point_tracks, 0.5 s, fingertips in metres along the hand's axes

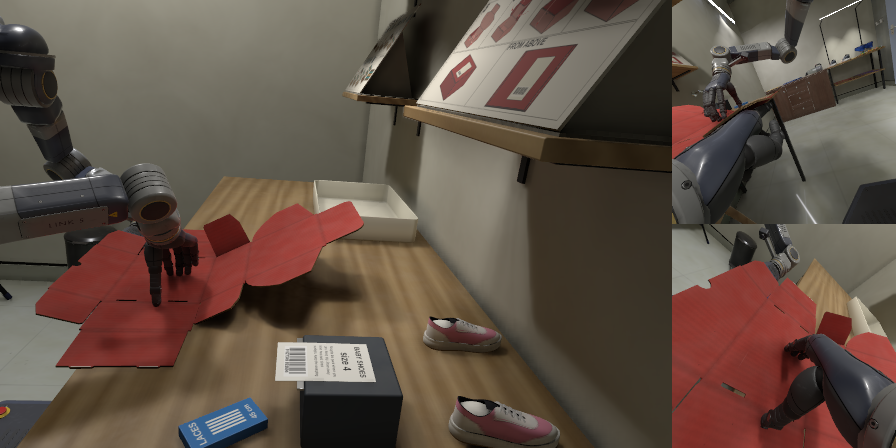R -316 111 819, -8 94 33, -10 -34 94, 96, tips 15 -12 122, 21 106 124, 4 107 125, -13 107 122, -28 104 102. L -520 117 1005, -26 90 -35, -31 27 91, 0, tips 27 -84 88, 26 -143 98, 5 -40 64, -10 -38 59, -25 -26 70. Base. Camera 1193, 9 -95 -30
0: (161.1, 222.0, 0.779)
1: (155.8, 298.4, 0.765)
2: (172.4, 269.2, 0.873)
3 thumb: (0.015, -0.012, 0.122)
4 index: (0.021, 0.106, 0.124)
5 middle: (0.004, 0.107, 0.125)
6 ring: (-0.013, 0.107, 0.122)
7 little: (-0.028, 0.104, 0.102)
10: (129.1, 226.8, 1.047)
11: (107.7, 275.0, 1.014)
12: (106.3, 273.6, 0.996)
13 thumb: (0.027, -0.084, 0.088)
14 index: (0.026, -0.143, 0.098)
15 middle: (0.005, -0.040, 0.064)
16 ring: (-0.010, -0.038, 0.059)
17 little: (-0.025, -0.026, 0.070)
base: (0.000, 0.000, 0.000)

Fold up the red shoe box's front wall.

0: (161.5, 229.2, 0.783)
1: (155.3, 304.3, 0.769)
2: (171.4, 277.0, 0.872)
3 thumb: (0.018, -0.008, 0.123)
5 middle: (0.003, 0.097, 0.127)
10: (131.1, 214.4, 1.039)
11: (96.5, 256.7, 0.997)
12: (97.3, 256.1, 0.981)
13 thumb: (0.027, -0.084, 0.087)
14 index: (0.031, -0.147, 0.092)
17 little: (-0.024, -0.030, 0.061)
